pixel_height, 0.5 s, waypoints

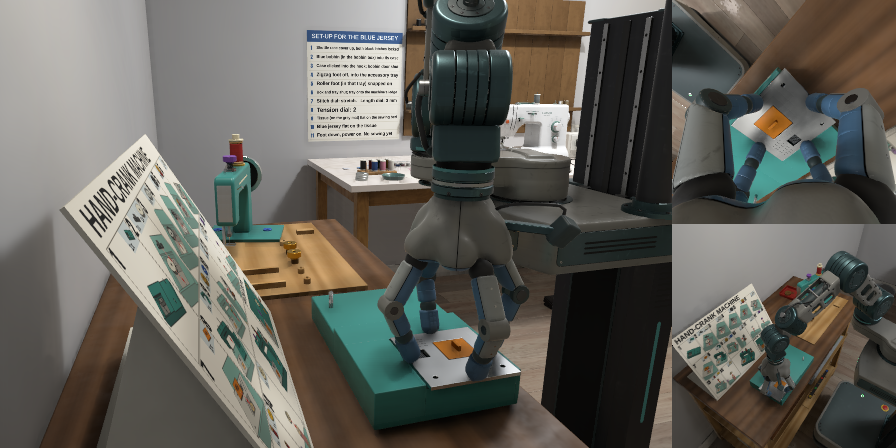R 124 262 499, 0 100 -1, -96 0 -27, 76, tips 0 -48 157, 49 0 157, 0 47 157, -51 0 157. Base. Camera 324, 0 26 97, 100 0 0

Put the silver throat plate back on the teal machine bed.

R451339062501500500524t500487500i512500500m500515500r489500500 B500500500
